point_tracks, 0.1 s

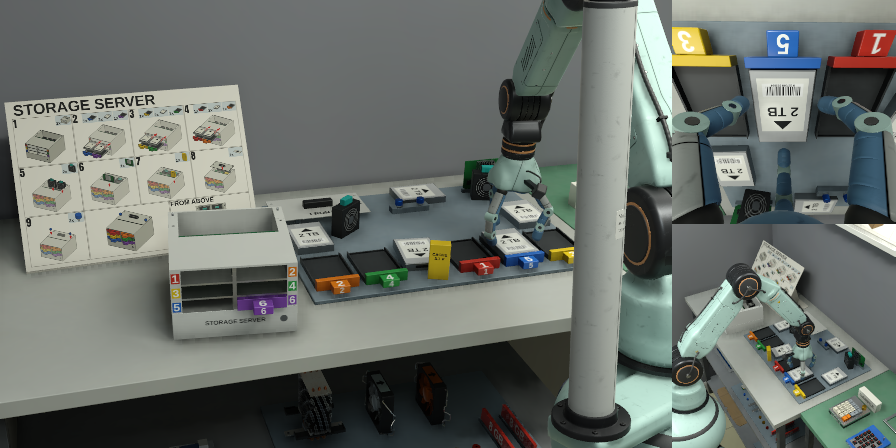R 320 11 1680, -3 91 42, -98 -12 19, 86, tips 0 -52 147, 44 26 147, -44 25 147. Base. Camera 763, 2 -90 -43
0: (514.7, 168.9, 1.630)
1: (536.4, 232.6, 1.670)
2: (478.5, 225.7, 1.690)
3: (0.000, -0.052, 0.147)
4: (0.044, 0.026, 0.147)
5: (-0.044, 0.025, 0.147)
base: (0.000, 0.000, 0.000)

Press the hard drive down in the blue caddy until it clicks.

0: (514.9, 168.9, 1.630)
1: (536.1, 233.0, 1.669)
2: (479.2, 225.4, 1.691)
3: (0.000, -0.048, 0.147)
4: (0.042, 0.024, 0.147)
5: (-0.042, 0.024, 0.147)
